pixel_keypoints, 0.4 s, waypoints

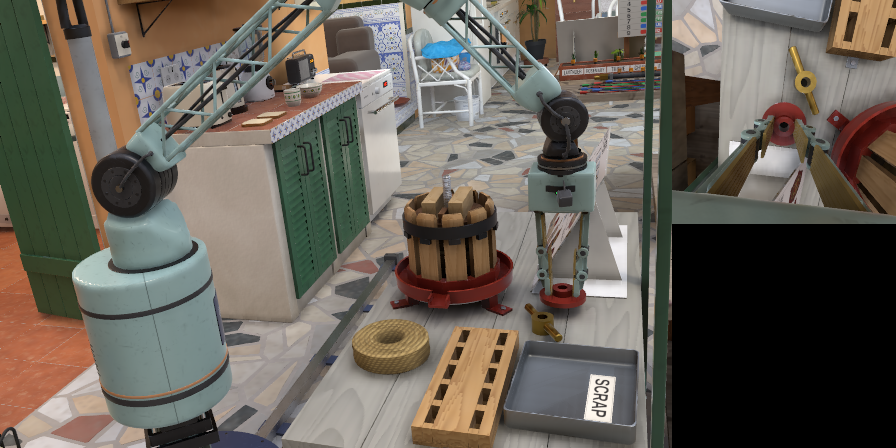R 455 117 1396, 11 94 33, -92 -2 38, 39. Base. Camera 690, -13 -94 -33

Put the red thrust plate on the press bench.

R723522508736605509712603506
